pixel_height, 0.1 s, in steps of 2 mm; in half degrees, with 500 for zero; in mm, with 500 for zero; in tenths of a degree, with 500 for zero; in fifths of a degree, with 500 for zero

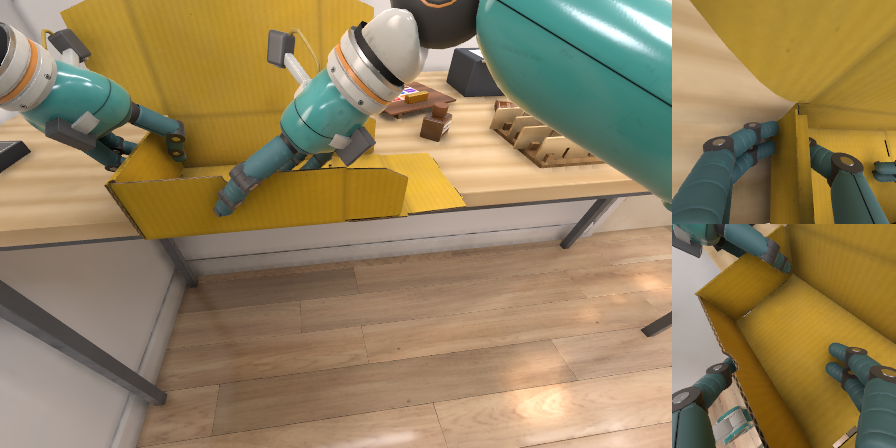R -81 186 257, -65 75 12, 44 24 86, 95, tips 0 -57 145, 12 56 146, -12 54 146. L -222 190 330, 22 80 56, 95 -31 6, 5, tips 0 8 143, 12 -13 145, -12 -15 144. Base. Head -8 44. Camera 1024, 0 69 72, 100 0 0

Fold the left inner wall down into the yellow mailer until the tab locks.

R266196412495500501506t500500500i500500500m500512500 L170155417500500499495t500482489i500513495m500510497 B500500500
